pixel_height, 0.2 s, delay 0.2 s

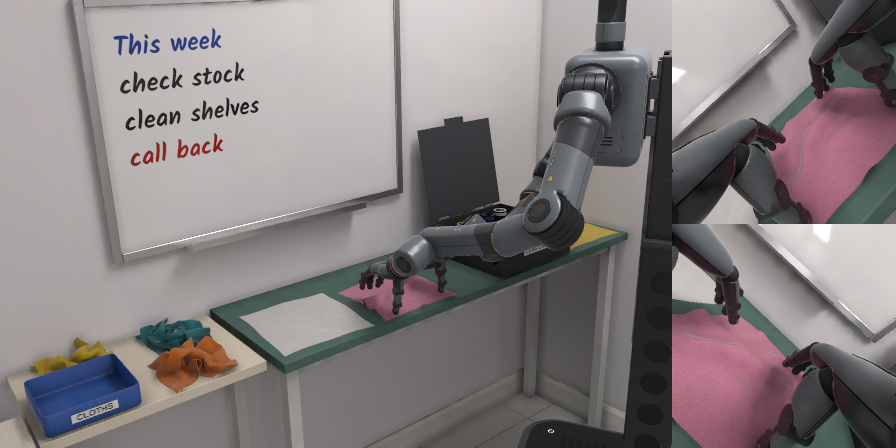R 210 709 1696, -14 97 20, -68 -25 69, 96, tips 18 -8 122, 29 106 123, 6 107 124, -18 107 121. L 92 708 1583, -15 96 22, 42 26 -87, 96, tips 19 6 123, 29 -106 123, 6 -108 125, -18 -107 121. Base. Camera 740, -1 30 95, 100 5 0

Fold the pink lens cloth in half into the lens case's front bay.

R424276034500500500500t499495500i500499500m500499500r500500500 L384294036500500500500t498506500i500500499m500501500r500501500
